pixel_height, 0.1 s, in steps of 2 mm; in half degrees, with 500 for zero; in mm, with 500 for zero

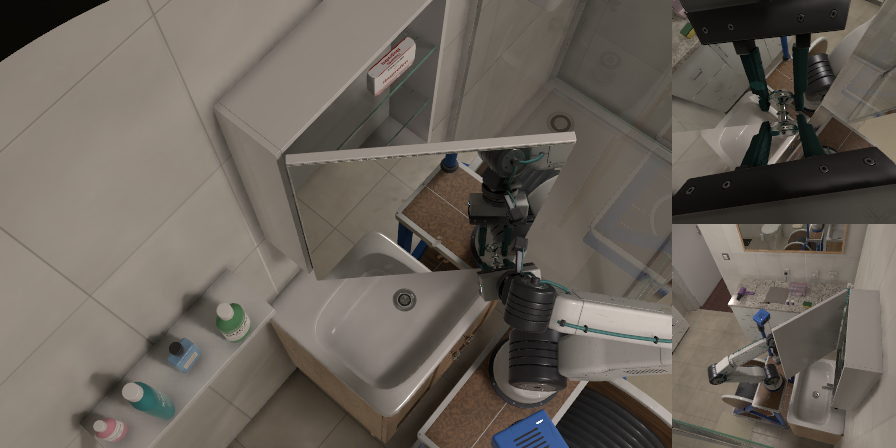R 251 1428 471, -9 81 58, 99 -1 16, 35. Camera 2695, -5 93 37, 100 5 0

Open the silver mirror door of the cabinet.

R495279634497504500465
